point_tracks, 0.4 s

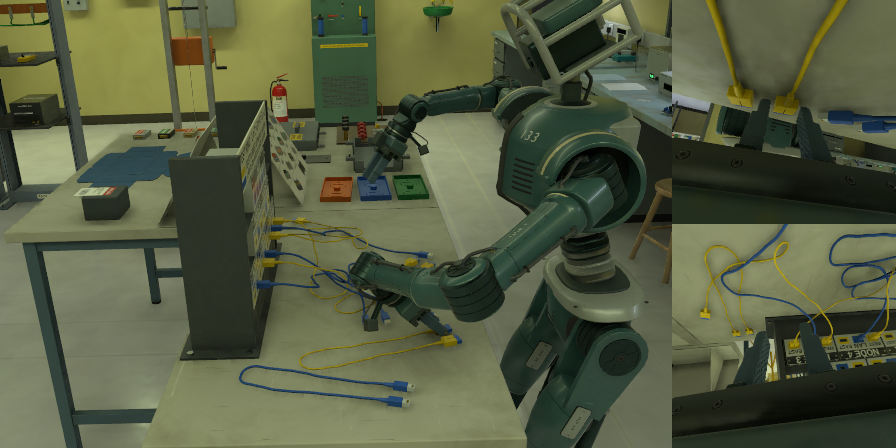R 90 -126 1838, -53 83 18, 25 35 -90, 35. L 210 210 1455, 70 57 43, -27 -35 90, 31. Base. Camera 1615, -3 -93 -37
0: (393.9, 136.4, 1.816)
1: (366.0, 172.1, 1.862)
2: (372.1, 178.2, 1.813)
10: (397.5, 293.4, 1.403)
11: (430.6, 317.7, 1.478)
12: (440.4, 329.6, 1.432)
base: (0.000, 0.000, 0.000)

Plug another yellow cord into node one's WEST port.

0: (393.9, 136.5, 1.817)
1: (366.1, 172.2, 1.862)
2: (372.2, 178.2, 1.813)
10: (397.5, 294.7, 1.404)
11: (430.6, 318.9, 1.479)
12: (440.4, 330.9, 1.433)
